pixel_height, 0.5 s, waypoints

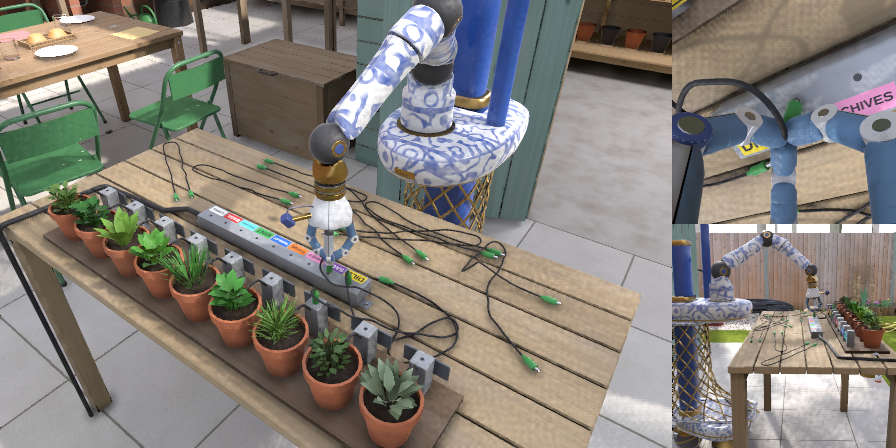R -18 661 790, -1 99 -13, 6 13 99, 0, tips 0 -5 131, 7 5 132, -8 4 132. Base. Camera 736, -1 58 81, 100 1 0

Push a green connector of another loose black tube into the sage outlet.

R327262068513500499500t500504498i491495495m506496495 B500500500
